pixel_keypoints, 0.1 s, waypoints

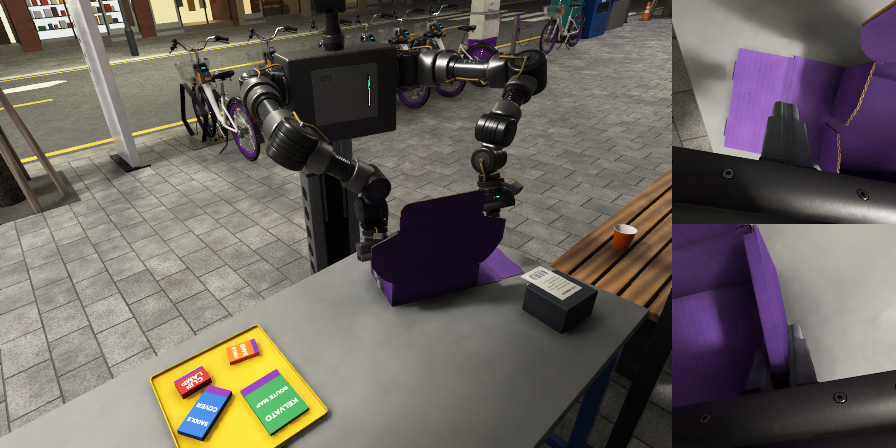R 131 161 1150, 18 98 7, -96 19 -20, 10. L 442 27 1176, 14 97 20, -96 18 -20, 0. Base. Camera 747, -7 -87 -50

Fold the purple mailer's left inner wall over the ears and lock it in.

R540525503551589500544591502 L678459514673520525681518526 B500500500
